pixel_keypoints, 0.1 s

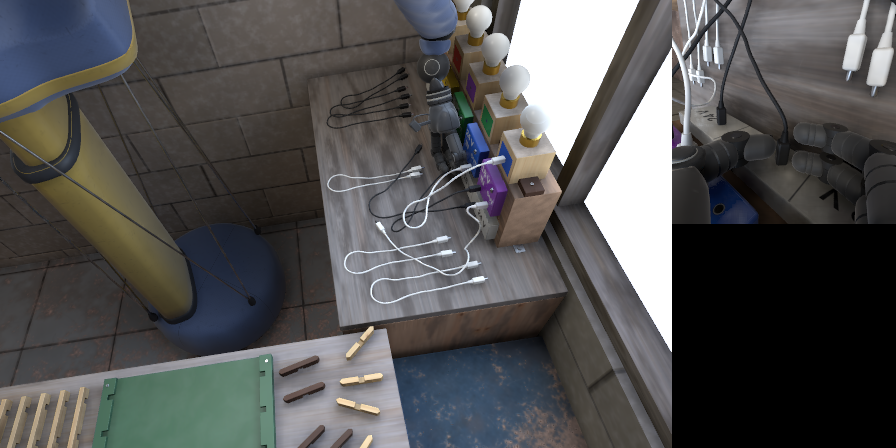R 299 -131 1129, 26 92 29, -9 -27 96, 16, tips 0 -20 159, 15 18 160, -15 19 160. Camera 1683, -10 -58 -81

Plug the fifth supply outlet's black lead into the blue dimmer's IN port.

R605350498616420501612417495t500501500i500500500m500499500
